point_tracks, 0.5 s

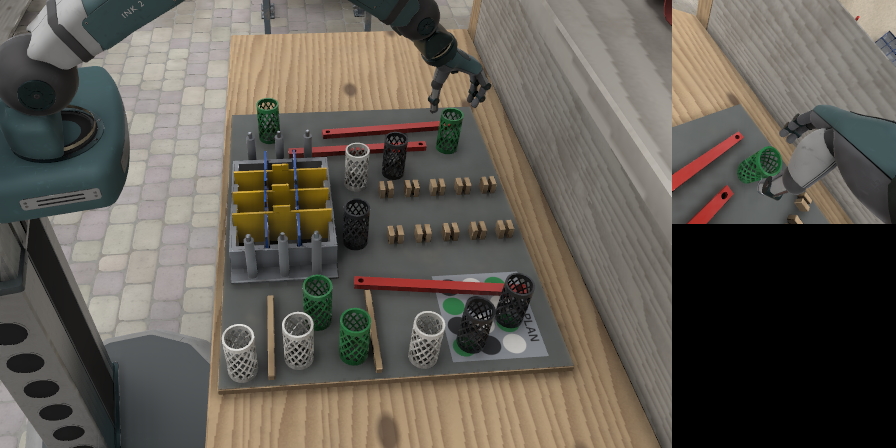R 234 -240 1244, -2 70 71, 94 -23 25, 69, tips 15 5 124, 23 89 126, 6 89 125. Base. Camera 843, 2 -70 -71
0: (463.2, 47.1, 1.158)
1: (432.7, 105.8, 1.233)
2: (473.1, 97.6, 1.255)
3: (0.015, 0.005, 0.124)
4: (0.023, 0.089, 0.126)
5: (0.006, 0.089, 0.125)
base: (0.000, 0.000, 0.000)

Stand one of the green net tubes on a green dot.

0: (462.2, 52.6, 1.165)
1: (435.4, 109.9, 1.242)
2: (468.8, 103.1, 1.260)
3: (0.015, 0.015, 0.124)
4: (0.023, 0.080, 0.126)
5: (0.006, 0.079, 0.125)
